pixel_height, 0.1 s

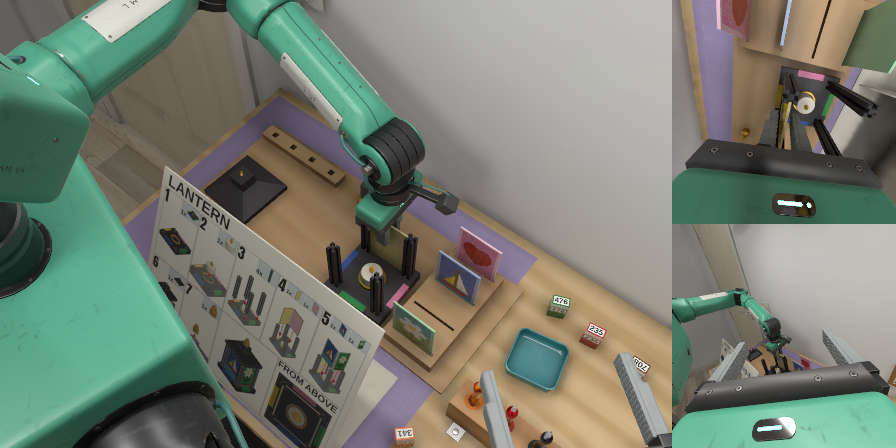R 167 563 196, -11 7 99, 99 -1 12, 110. L 42 913 569, 0 100 0, -63 0 -78, 18. Camera 1035, -4 84 54, 100 5 0

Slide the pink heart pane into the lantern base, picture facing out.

R557377472500500500500 L387231123500500500500
